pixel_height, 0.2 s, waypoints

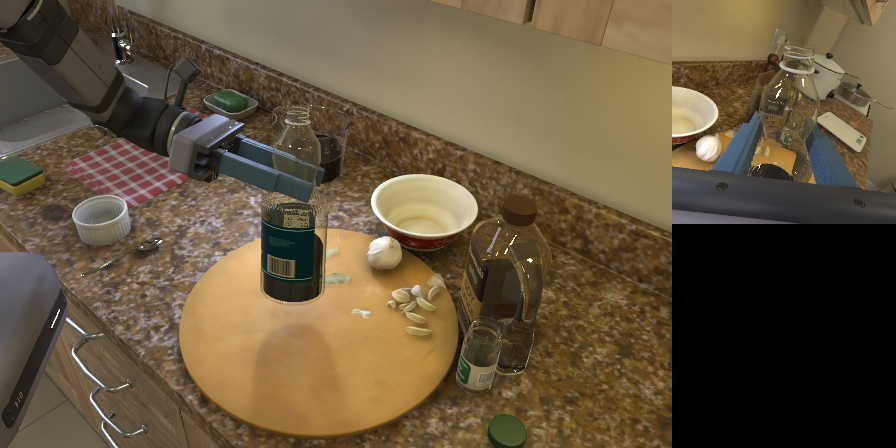R -32 430 647, 94 23 -26, -20 -25 -95, 53. Camera 655, 1 61 79, 100 -1 0

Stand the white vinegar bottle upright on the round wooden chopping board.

R300200219511511496490
